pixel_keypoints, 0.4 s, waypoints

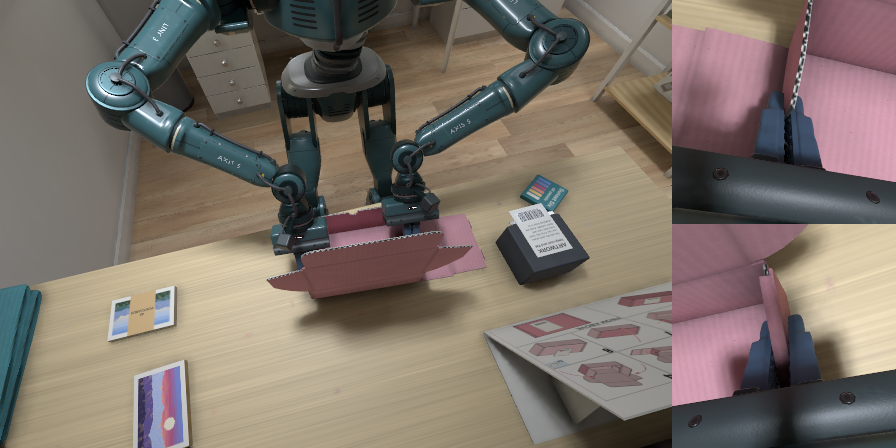R -57 109 698, 14 88 44, -99 16 -1, 9. L 170 58 727, 14 93 35, -99 15 -2, 3. Base. Camera 697, -7 -50 -86

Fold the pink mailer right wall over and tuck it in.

R463502502478574502468577502 L572452485568533483585530483 B500500500
